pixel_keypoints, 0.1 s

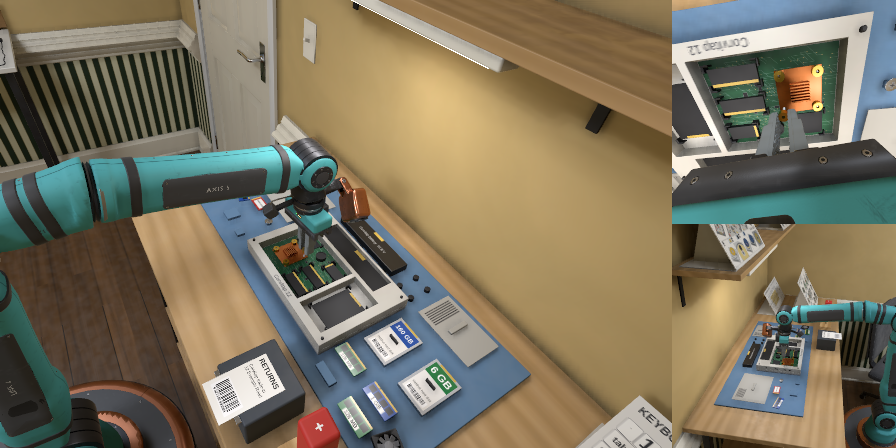R -69 52 945, -9 74 67, -62 -56 54, 12. Base. Camera 743, 8 -74 -67

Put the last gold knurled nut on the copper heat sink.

R471475503472538505466529501
